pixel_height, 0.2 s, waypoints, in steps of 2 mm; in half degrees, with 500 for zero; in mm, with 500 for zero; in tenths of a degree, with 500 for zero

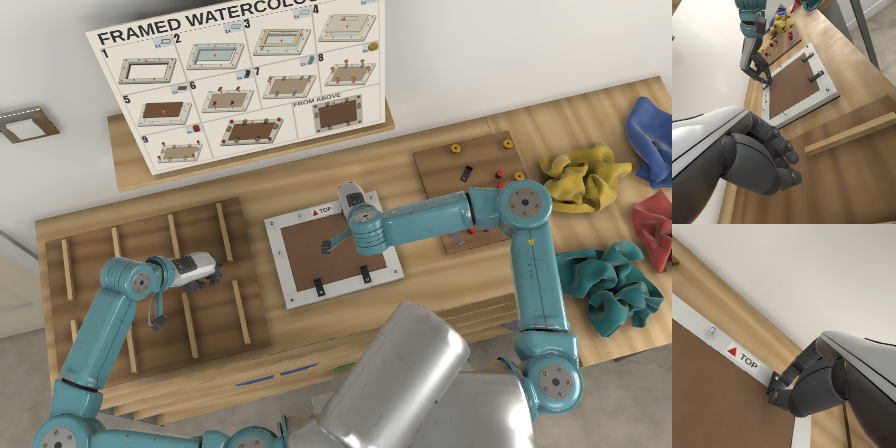R 25 1297 523, -1 100 8, -18 -9 98, 0, tips 15 41 124, 17 54 125, 6 45 63. L -269 1250 351, 0 100 0, -81 0 -58, 6, tips 15 -37 125, 24 -57 125, 6 -57 126. Base. Camera 2159, 0 93 36, 100 0 0

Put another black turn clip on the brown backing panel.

R347212428499501500501t502508497i501492497m500500500 L205281454500500500499t500500500i500500500m500501500 B500500500
